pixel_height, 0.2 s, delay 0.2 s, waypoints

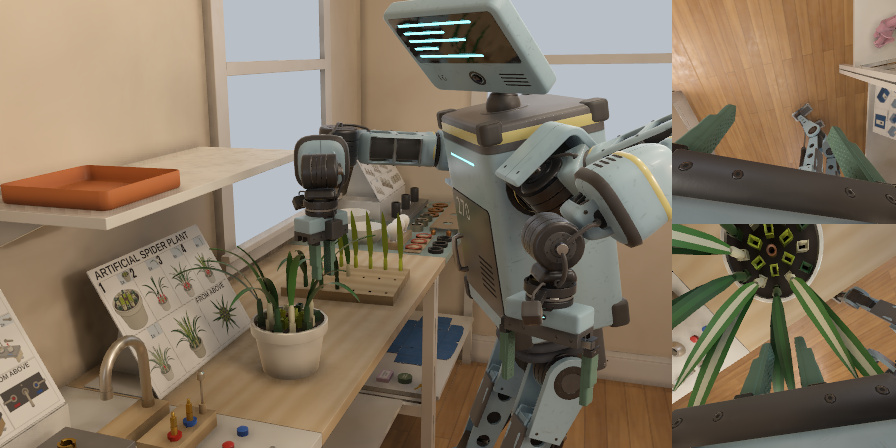R -34 432 1329, 1 100 0, 67 0 74, 26. L 292 459 886, 1 100 -2, -71 2 71, 110. Base. Camera 686, 0 24 97, 100 2 0

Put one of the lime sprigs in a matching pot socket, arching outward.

R322265265500500500500 L544381227 B500500500
